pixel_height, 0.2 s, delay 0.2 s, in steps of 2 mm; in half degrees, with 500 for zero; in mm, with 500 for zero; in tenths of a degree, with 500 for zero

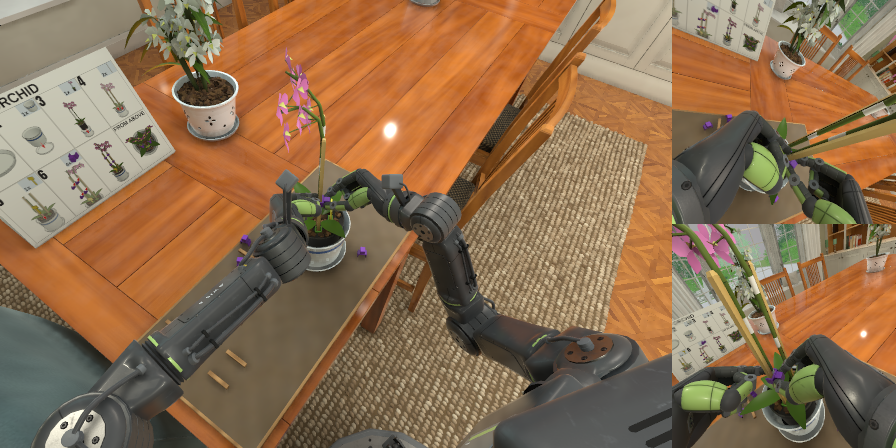R 27 578 494, -80 60 3, -2 -7 100, 0, tips 16 37 124, 16 58 125, 7 45 63, -10 43 56, -22 42 51. L -1 568 488, 64 40 66, 77 -32 -55, 0, tips 21 -45 81, 17 -54 126, 6 -44 74, -10 -40 66, -22 -38 60. Base. Camera 1573, 6 80 60, 100 -7 0

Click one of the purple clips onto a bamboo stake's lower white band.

R329201497500499500500t501516494i502482492m500500500r500499500l500500500 L306197502500501499500t500500500i501511497m500500500r500500500l500500501 B500500500
